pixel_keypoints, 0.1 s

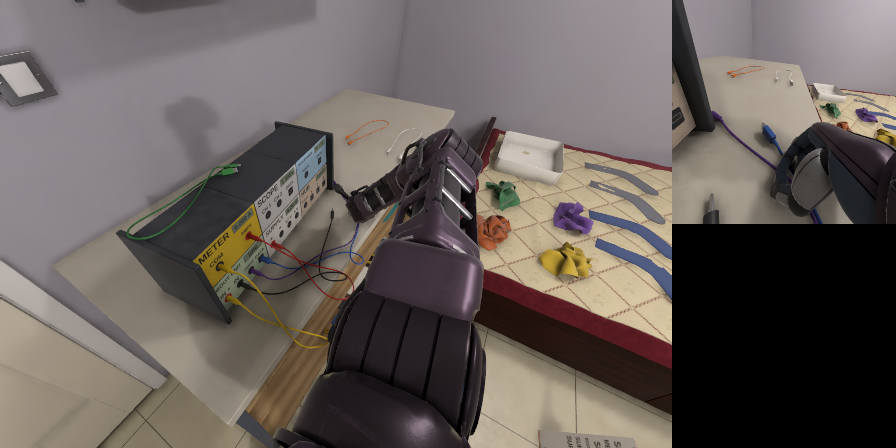R 59 -42 856, -37 31 87, 73 -49 49, 0, tips 15 30 90, 17 39 90, 6 37 56, -8 35 50, -18 34 45. Base. Head -65 44. Camera 1369, 0 -71 -70

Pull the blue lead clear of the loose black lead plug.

R536457499514483497521476502t500503499i500497498m500500500r500500501l500500500 B500500500
